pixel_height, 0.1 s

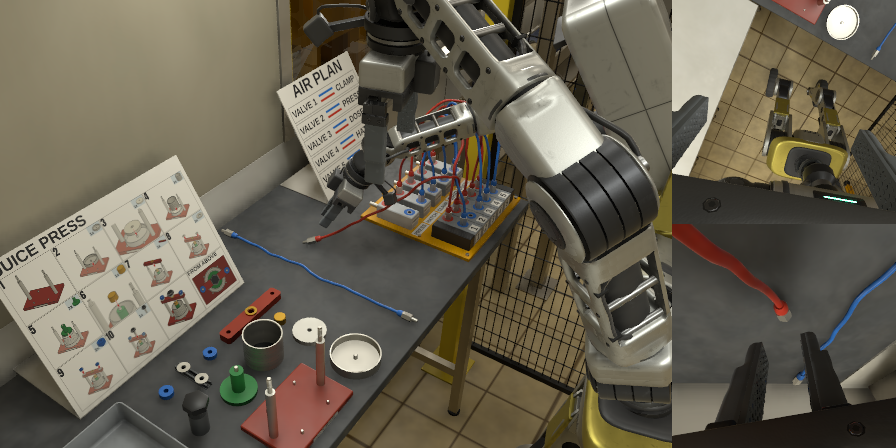R -19 873 1189, -51 86 5, -10 0 -100, 27. L 64 389 667, 0 100 0, 35 0 93, 110. Base. Camera 952, 0 60 80, 100 0 0

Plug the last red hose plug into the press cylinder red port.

R325217075 L390145563 B500500500
